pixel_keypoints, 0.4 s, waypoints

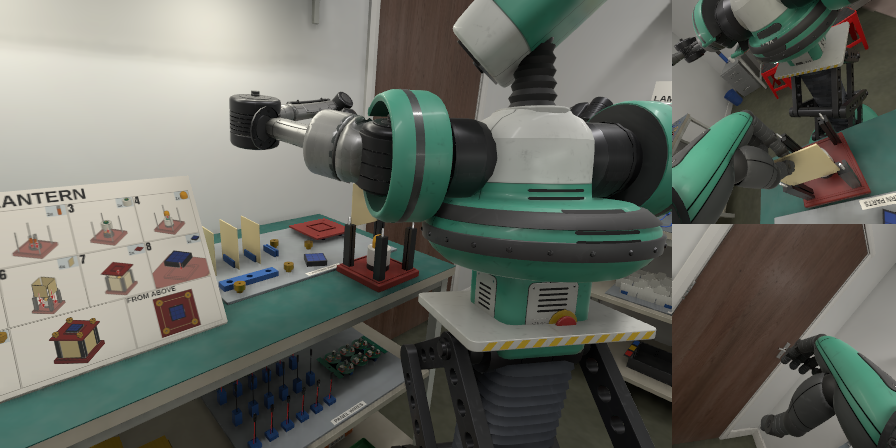R 588 -255 1155, -13 53 84, -10 -85 52, 71, tips 15 4 125, 21 90 125, 4 90 125, -12 90 122, -27 91 109. L 76 -96 953, 0 98 19, -77 -12 62, 0, tips 15 -43 124, 16 -54 125, 7 -45 63, -10 -43 56, -22 -42 51. Base. Camera 416, 4 -95 -30

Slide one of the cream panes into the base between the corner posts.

R716326500t500501500i500500500m500500500r500499500l500502500 L528407520523477522533479517t509477490i505524489m500501500r500500500l500500500 B500500500
